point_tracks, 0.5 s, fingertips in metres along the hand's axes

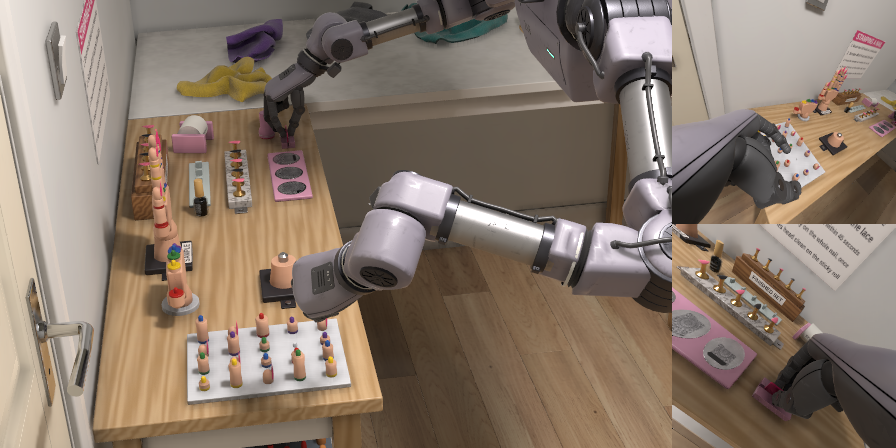R -105 -194 2317, 1 89 46, -98 9 -15, 0, tips 15 36 125, 21 51 125, 5 51 125, -12 43 56, -28 40 51. L 1 81 1473, 23 27 94, 97 -12 -21, 23, tips 15 -20 125, 23 -73 125, 5 -43 74, -11 -40 66, -27 -38 59. Base. Camera 949, -5 -88 -47
0: (282.4, 74.2, 2.261)
1: (288.9, 128.9, 2.319)
2: (279.3, 129.6, 2.316)
3 thumb: (0.015, 0.036, 0.125)
4 index: (0.021, 0.051, 0.125)
5 middle: (0.005, 0.051, 0.125)
6 ring: (-0.012, 0.043, 0.056)
7 little: (-0.028, 0.040, 0.051)
10: (312.6, 263.1, 1.360)
11: (351.5, 282.8, 1.468)
12: (319.5, 286.3, 1.477)
13 thumb: (0.015, -0.020, 0.125)
14 index: (0.023, -0.073, 0.125)
15 middle: (0.005, -0.043, 0.074)
16 ring: (-0.011, -0.040, 0.066)
17 little: (-0.027, -0.038, 0.059)
base: (0.000, 0.000, 0.000)

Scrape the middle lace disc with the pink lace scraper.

0: (282.4, 74.4, 2.262)
1: (292.5, 128.7, 2.320)
2: (275.7, 130.0, 2.315)
3 thumb: (0.015, 0.030, 0.124)
4 index: (0.022, 0.061, 0.125)
5 middle: (0.005, 0.061, 0.125)
6 ring: (-0.012, 0.042, 0.060)
7 little: (-0.028, 0.039, 0.054)
10: (312.6, 263.1, 1.360)
11: (351.7, 282.8, 1.468)
12: (319.3, 286.3, 1.477)
13 thumb: (0.014, -0.020, 0.124)
14 index: (0.023, -0.074, 0.125)
